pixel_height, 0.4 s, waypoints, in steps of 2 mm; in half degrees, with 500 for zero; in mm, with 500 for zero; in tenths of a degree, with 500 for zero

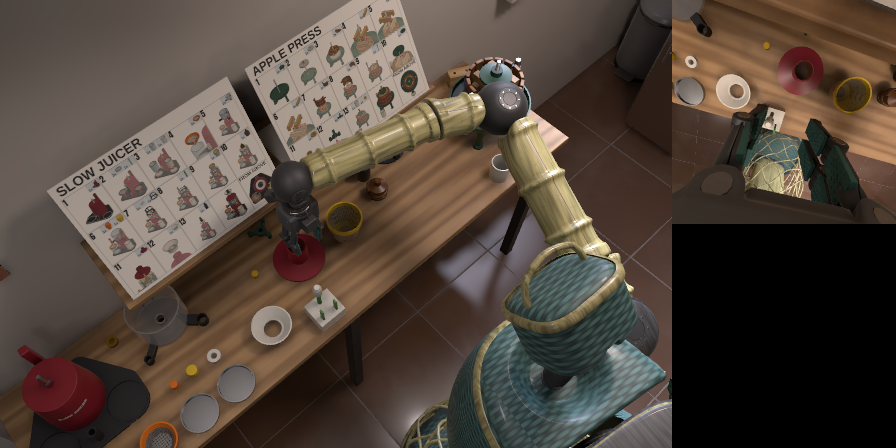R -146 1277 699, 0 100 -1, 76 1 65, 52. Base. Camera 2323, -5 87 50, 100 5 0

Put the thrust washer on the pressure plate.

R302236523500500500500 B500500539
